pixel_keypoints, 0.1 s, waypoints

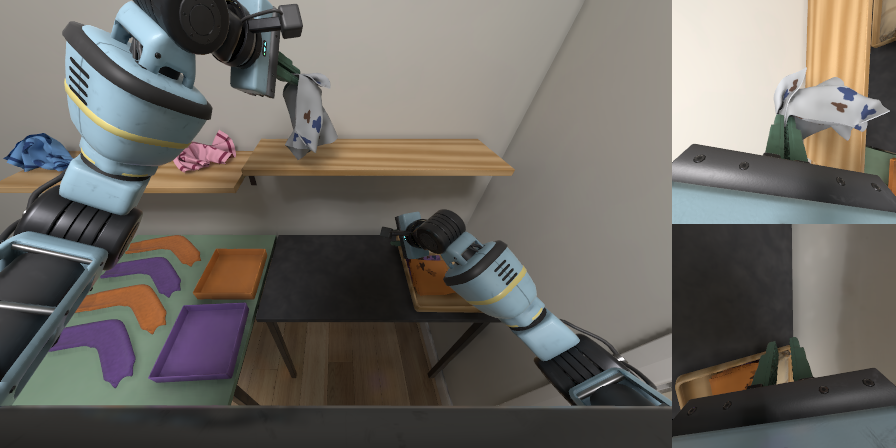R 172 42 662, -20 13 97, -19 -98 9, 18. L -81 -276 415, 38 -23 90, -19 93 32, 3. Base. Head 0 42. Camera 681, 0 -74 -67

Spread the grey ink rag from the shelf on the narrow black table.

R579515500 L407227391462291415464261406 B500500500 E500498
